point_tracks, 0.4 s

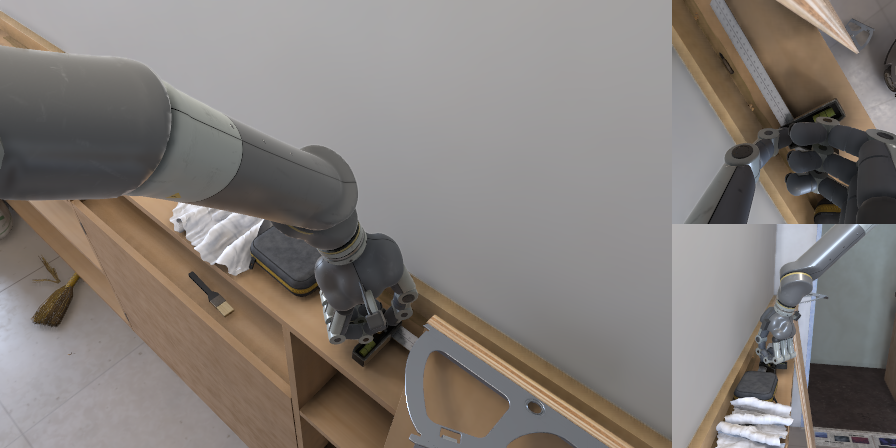R 79 131 775, 39 59 70, -90 39 17, 0, tips 0 0 176, 30 14 132, 0 15 132, -30 14 132. Camera 683, 0 -70 -71
0: (360.3, 269.1, 0.690)
1: (396.1, 310.5, 0.773)
2: (383.4, 315.5, 0.777)
3: (0.000, 0.000, 0.176)
4: (0.030, 0.014, 0.132)
5: (0.000, 0.015, 0.132)
6: (-0.030, 0.014, 0.132)

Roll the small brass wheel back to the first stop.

0: (365.4, 265.8, 0.695)
1: (400.3, 307.5, 0.778)
2: (387.7, 312.5, 0.781)
6: (-0.030, 0.014, 0.133)
